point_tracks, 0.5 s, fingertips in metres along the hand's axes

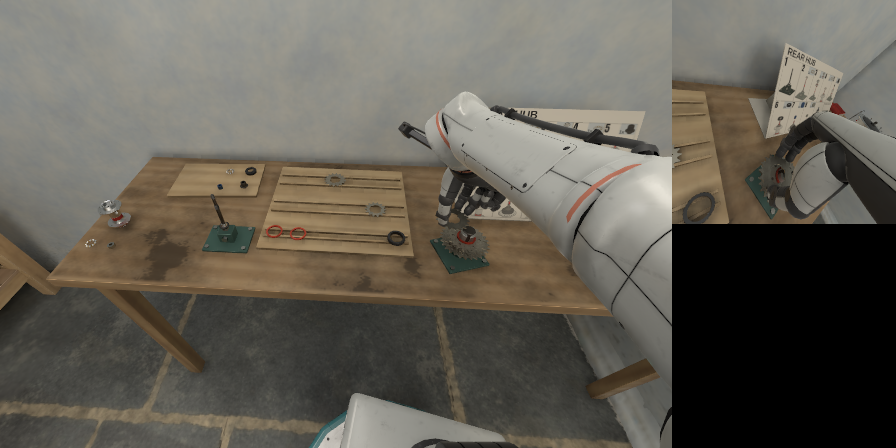R 275 -28 672, -1 68 73, 81 -42 40, 52, tips 21 30 176, 34 101 178, 9 105 178, -14 61 80, -31 59 73. Base. Camera 604, 0 -69 -72
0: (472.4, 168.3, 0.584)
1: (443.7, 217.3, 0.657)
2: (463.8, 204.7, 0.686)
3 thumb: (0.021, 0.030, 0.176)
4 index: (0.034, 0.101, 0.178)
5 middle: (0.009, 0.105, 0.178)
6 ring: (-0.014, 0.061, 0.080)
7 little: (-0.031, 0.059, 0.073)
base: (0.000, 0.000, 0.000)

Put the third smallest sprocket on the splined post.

0: (491.1, 178.1, 0.584)
1: (462.7, 224.5, 0.661)
2: (478.7, 214.5, 0.683)
3 thumb: (0.023, 0.049, 0.172)
4 index: (0.032, 0.093, 0.177)
5 middle: (0.009, 0.094, 0.175)
6 ring: (-0.014, 0.061, 0.079)
